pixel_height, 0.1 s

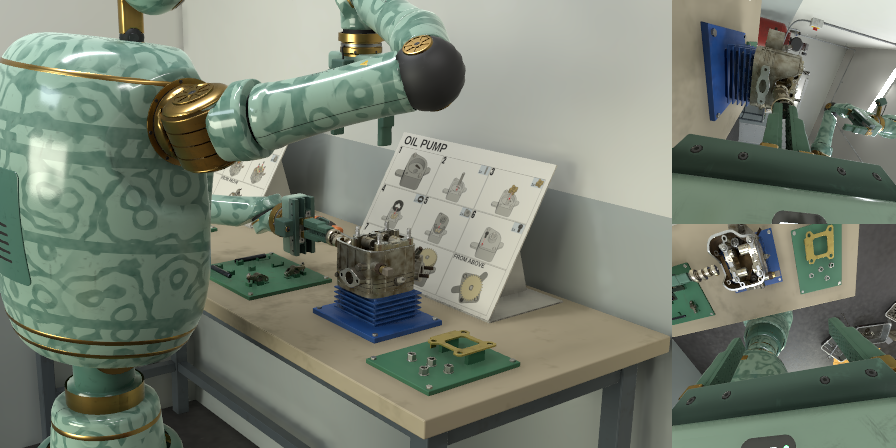R 39 251 1484, 0 100 0, 58 0 -81, 110. L -14 486 1742, 58 -2 -81, -2 -100 2, 7. Base. Camera 606, 0 26 97, 100 -1 0

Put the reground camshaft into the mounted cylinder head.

R359131356 L327233120497500498494 B500500500
